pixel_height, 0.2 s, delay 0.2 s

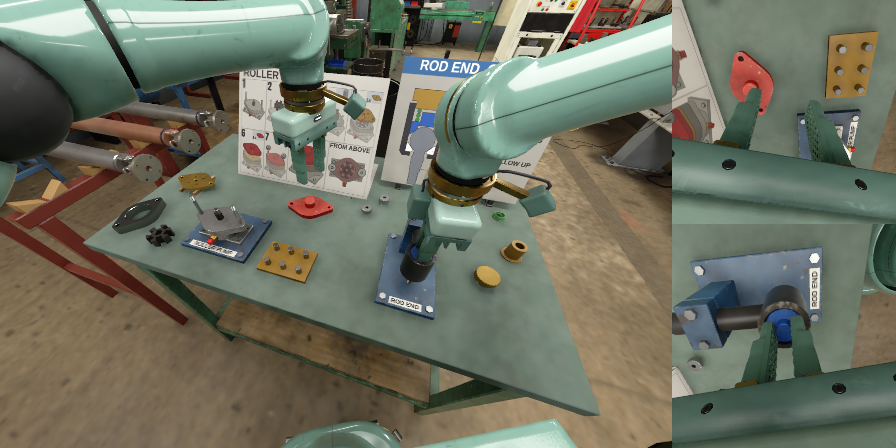R 143 293 218, 0 100 1, -18 1 -98, 15. L -49 253 377, 0 100 0, -58 0 -81, 43. Base. Camera 424, 0 73 68, 100 0 0

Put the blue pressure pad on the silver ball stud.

R423247131500500500515 L310170171 B500500500
